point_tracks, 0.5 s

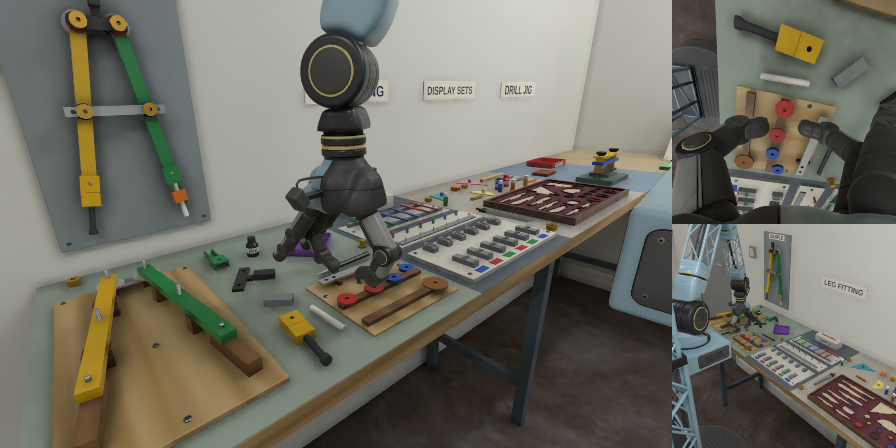R 17 76 519, 4 94 33, -74 -19 65, 35, tips 0 -30 158, 30 122 159, 0 28 160, -30 122 159. Camera 297, -4 -95 -33
0: (344.2, 195.7, 0.480)
1: (360.8, 278.8, 0.502)
2: (333.0, 268.2, 0.537)
3: (0.000, -0.030, 0.158)
4: (0.030, 0.122, 0.159)
5: (0.000, 0.028, 0.160)
6: (-0.030, 0.122, 0.159)

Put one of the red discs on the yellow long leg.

0: (343.9, 220.9, 0.493)
1: (360.2, 301.0, 0.514)
2: (333.0, 289.2, 0.550)
4: (0.030, 0.126, 0.155)
6: (-0.030, 0.125, 0.156)
